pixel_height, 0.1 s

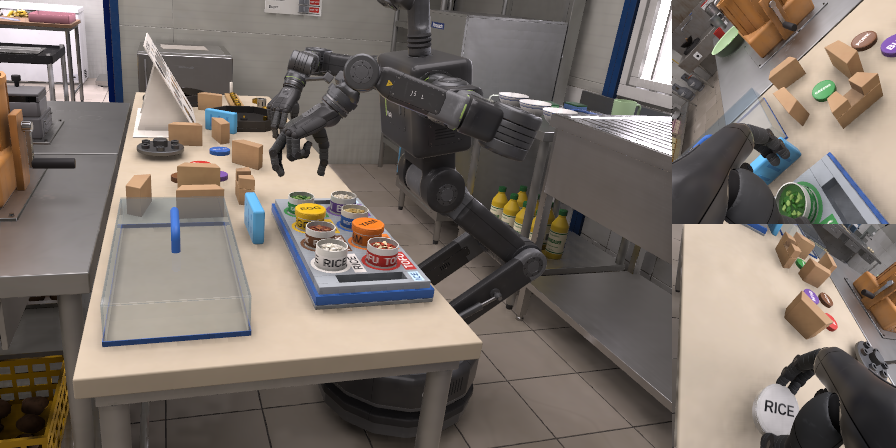R -116 412 1707, 0 100 0, -42 0 -91, 50, tips 15 14 124, 24 79 125, 6 78 125, -10 40 61, -21 40 55. L -44 339 1133, 0 100 0, 99 0 16, 66, tips 15 -6 124, 24 -87 125, 6 -87 126, -10 -41 65, -22 -40 58. Base. Camera 457, 3 37 93, 100 -8 0

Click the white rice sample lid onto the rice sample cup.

R286120086500500500486t503540488i498479495m500480494r500501497l500501498 L284161117500503500500t500500500i500500500m500500500r500501501l500501501 B500500500
